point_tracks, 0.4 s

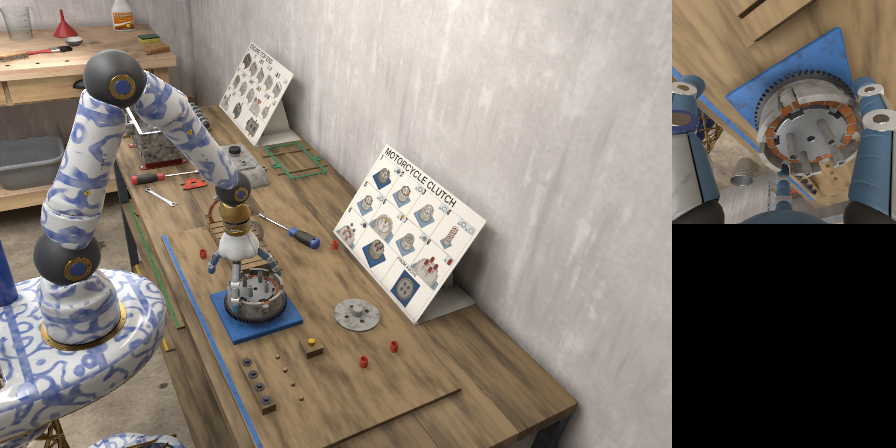R -218 140 1280, -1 85 52, 86 27 -44, 142, tips 0 -94 139, 76 42 144, -76 42 144. Base. Camera 919, 7 -83 -56
0: (237.5, 239.8, 1.218)
1: (215.2, 272.0, 1.316)
2: (269.7, 294.4, 1.245)
3: (0.000, -0.094, 0.139)
4: (0.076, 0.042, 0.144)
5: (-0.076, 0.042, 0.144)
base: (0.000, 0.000, 0.000)

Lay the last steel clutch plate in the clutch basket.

0: (237.5, 238.5, 1.216)
1: (215.2, 270.9, 1.314)
2: (269.7, 293.3, 1.243)
3: (0.000, -0.088, 0.143)
4: (0.077, 0.043, 0.143)
5: (-0.077, 0.043, 0.143)
